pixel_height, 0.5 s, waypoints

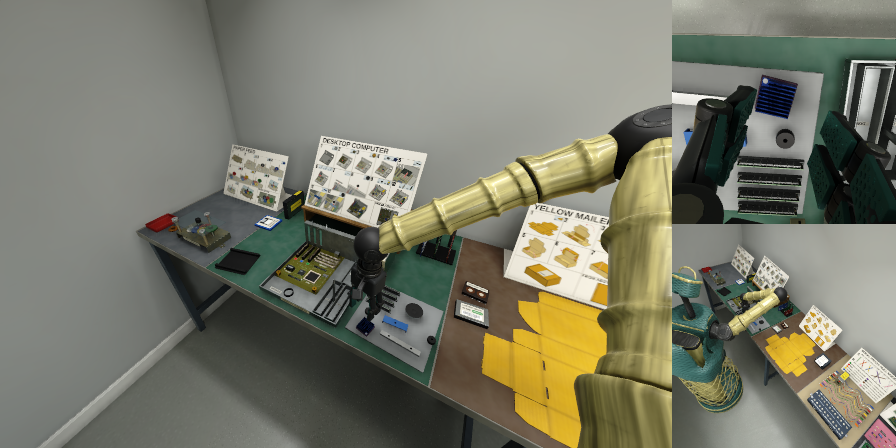R 84 612 458, 0 100 1, -71 -1 71, 55. Base. Head -10 35. Camera 726, 0 57 82, 100 0 0

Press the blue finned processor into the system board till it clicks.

R366309102500494499500 E501500
